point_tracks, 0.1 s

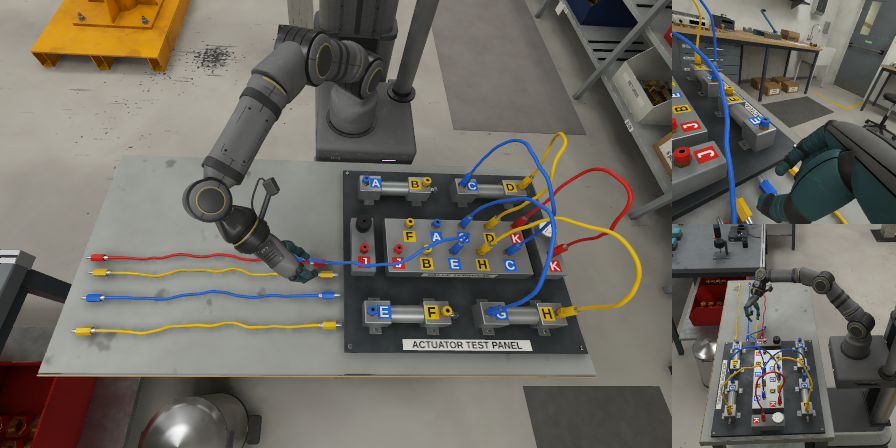R -50 76 589, 46 20 87, 47 77 -42, 13, tips 13 22 104, 13 57 105, 5 37 62. Base. Camera 1482, 5 -44 -89
0: (267.5, 256.5, 0.485)
1: (304.7, 256.0, 0.596)
2: (312.3, 270.4, 0.582)
3: (0.013, 0.022, 0.104)
4: (0.013, 0.057, 0.105)
5: (0.005, 0.037, 0.062)
base: (0.000, 0.000, 0.000)

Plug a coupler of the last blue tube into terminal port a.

0: (252.7, 272.9, 0.512)
1: (302.1, 271.1, 0.610)
2: (305.4, 286.8, 0.595)
4: (0.012, 0.057, 0.105)
5: (0.005, 0.036, 0.062)
